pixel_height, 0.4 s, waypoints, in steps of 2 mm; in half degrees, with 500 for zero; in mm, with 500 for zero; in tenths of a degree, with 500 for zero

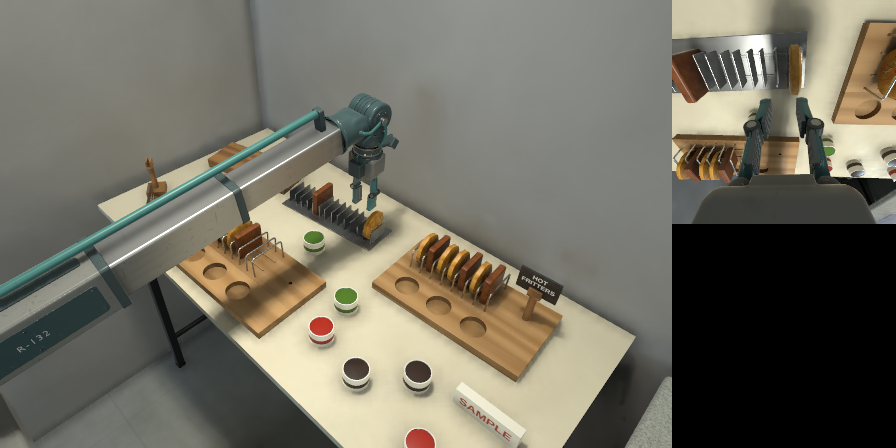R 68 731 944, -1 100 0, 77 1 -64, 30. Base. Camera 1636, 0 65 76, 100 0 0

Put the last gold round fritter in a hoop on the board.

R374201446500499499500 B500500500
